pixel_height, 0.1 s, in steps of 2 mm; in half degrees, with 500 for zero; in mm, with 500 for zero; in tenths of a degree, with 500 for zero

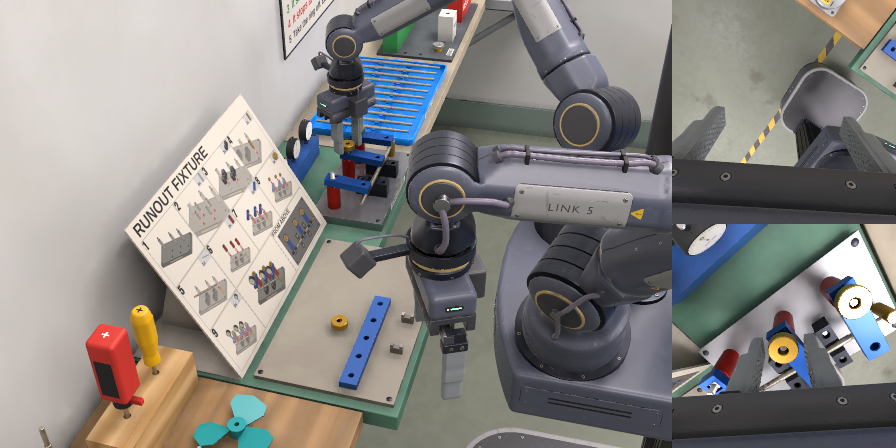R -13 872 1447, 0 100 0, 76 0 66, 37. L 83 665 667, 0 100 0, -15 0 99, 110. Base. Camera 1775, -2 59 80, 100 4 0

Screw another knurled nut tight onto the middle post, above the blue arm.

R347142451500442500500 L436346555 B500500500
